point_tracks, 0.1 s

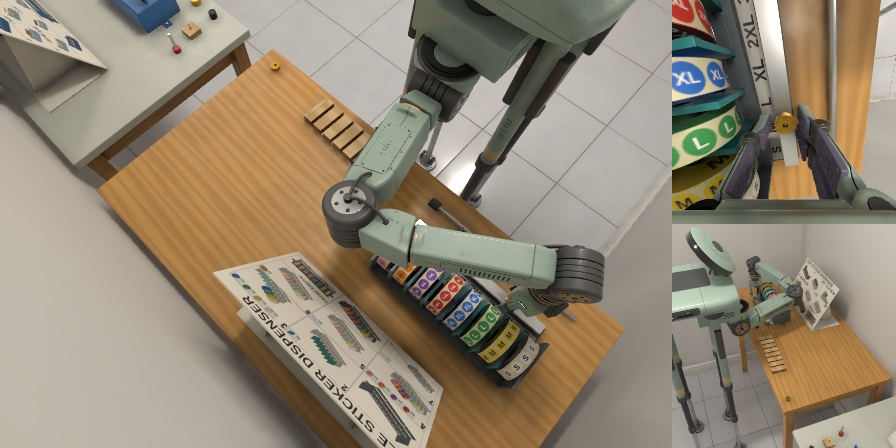R 364 157 837, 3 33 94, 80 -57 17, 33. Base. Camera 904, -3 -34 -94
0: (538.6, 289.4, 0.724)
1: (503.3, 307.6, 0.832)
2: (522.2, 292.0, 0.841)
base: (0.000, 0.000, 0.000)

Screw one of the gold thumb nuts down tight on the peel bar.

0: (538.7, 289.1, 0.724)
1: (510.1, 303.4, 0.834)
2: (515.3, 295.7, 0.839)
